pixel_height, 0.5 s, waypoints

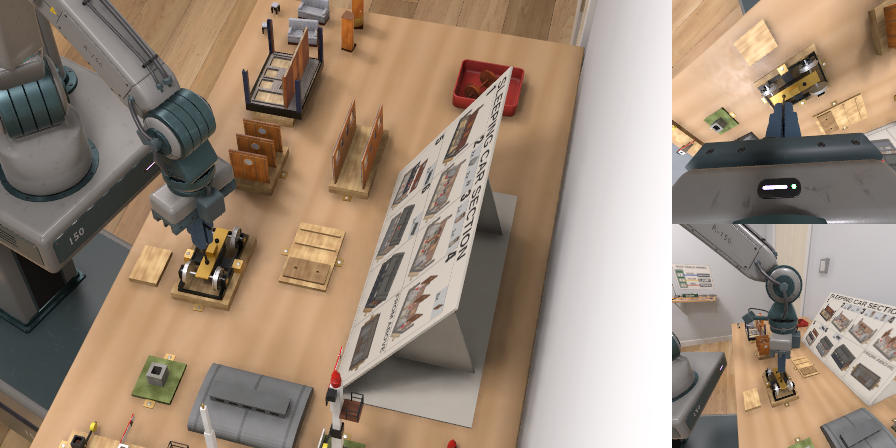R -203 1085 873, 1 100 0, 67 -1 74, 2. Camera 1190, -1 77 64, 100 1 0

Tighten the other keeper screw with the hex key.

R202236104501637500498
